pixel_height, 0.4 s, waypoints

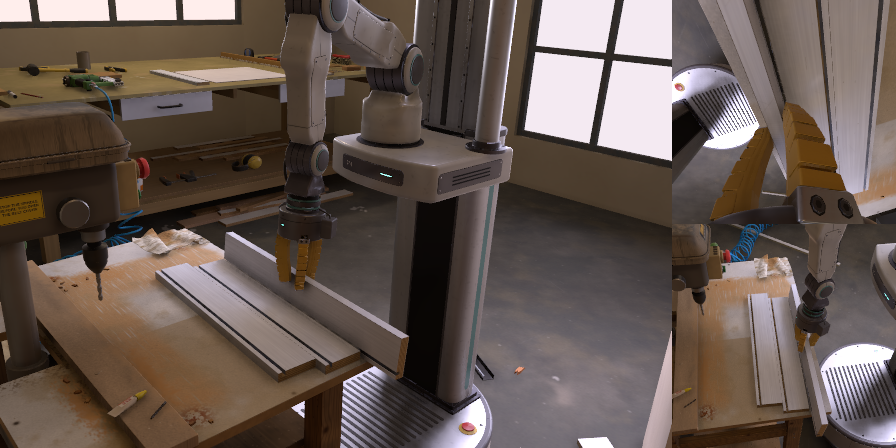R -58 537 1088, -6 99 -9, -77 -10 -63, 25. Camera 599, 1 36 93, 100 -3 0

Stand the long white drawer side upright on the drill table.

R296273079500500500491
